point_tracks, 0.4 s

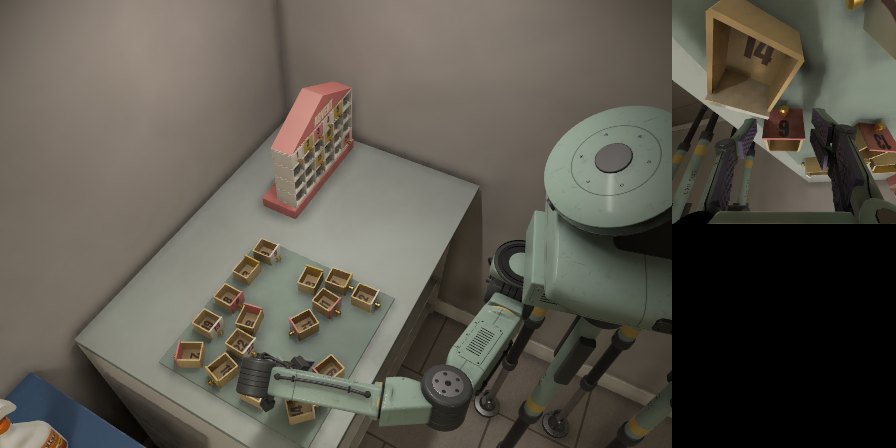R -49 360 1275, 43 26 87, -66 -57 49, 64. Base. Camera 1255, -1 -65 -76
0: (287.9, 377.1, 1.171)
1: (325.5, 391.0, 1.254)
2: (302.4, 365.4, 1.296)
base: (0.000, 0.000, 0.000)

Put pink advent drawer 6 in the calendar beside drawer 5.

0: (288.8, 378.8, 1.180)
1: (326.0, 392.5, 1.264)
2: (303.0, 367.0, 1.305)
